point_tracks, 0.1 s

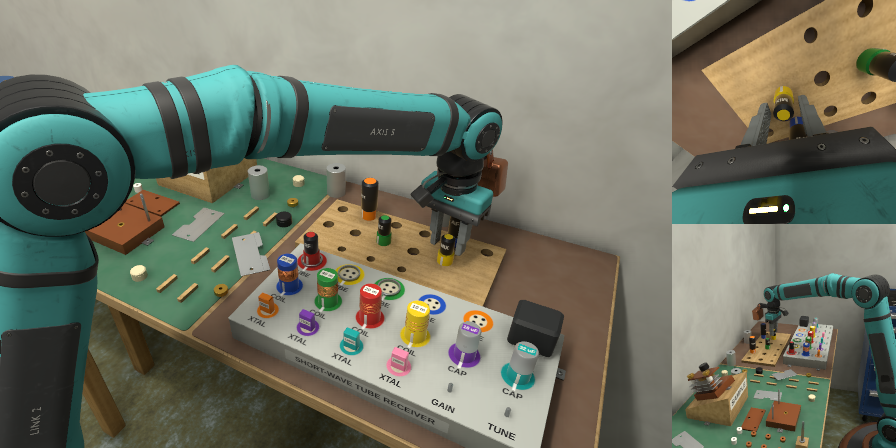R 202 33 861, 2 80 59, -77 -37 52, 39. Camera 598, -1 -81 -59
0: (456.1, 184.4, 0.790)
1: (462.1, 247.7, 0.846)
2: (432.7, 234.8, 0.877)

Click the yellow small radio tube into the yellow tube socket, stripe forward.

0: (455.2, 187.6, 0.794)
1: (461.3, 250.5, 0.850)
2: (432.1, 237.5, 0.881)
